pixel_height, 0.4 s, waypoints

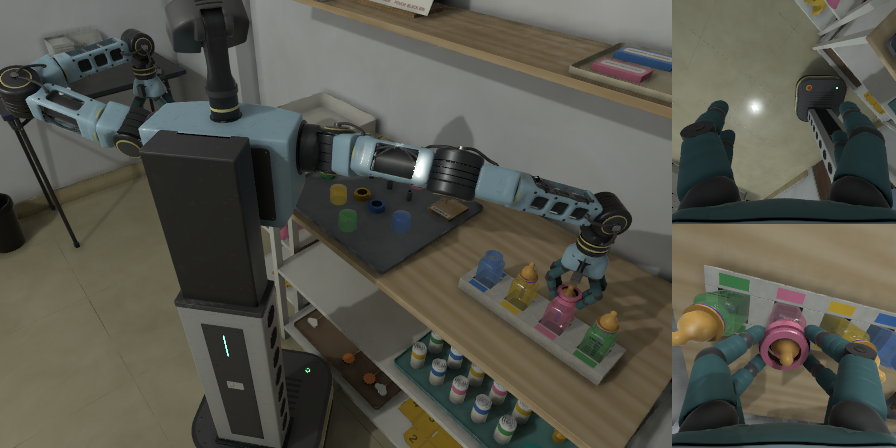R 521 754 699, 0 100 0, -80 0 60, 39, tips 19 -27 130, 19 28 131, -19 28 131, -19 -28 131. L -525 603 1243, 0 100 0, 99 0 -17, 112, tips 19 66 131, 19 -66 131, -19 -66 131, -19 66 131. Base. Camera 893, 0 62 78, 100 0 0

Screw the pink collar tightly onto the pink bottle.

R568294134500500500485t500514497i500477492m500477492r500523492 L157120289 B500500500
